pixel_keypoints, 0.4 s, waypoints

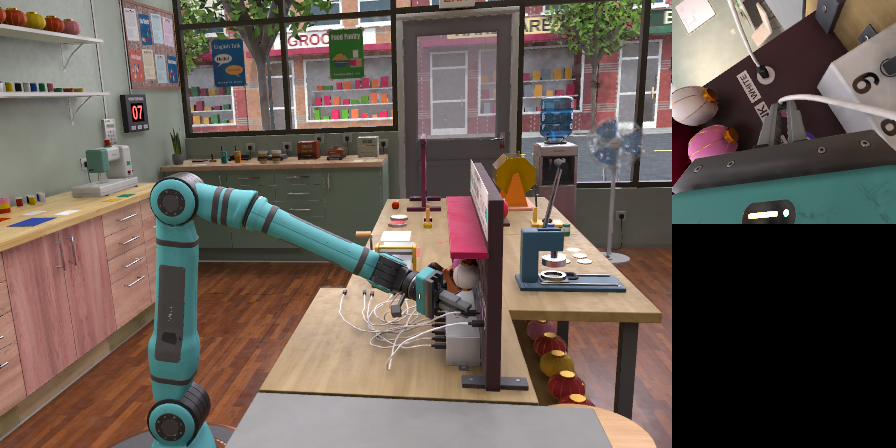R 289 191 1291, 72 31 -62, 9 84 53, 10. Camera 611, -4 -98 -22

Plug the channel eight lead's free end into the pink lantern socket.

R586595499630620501630630497
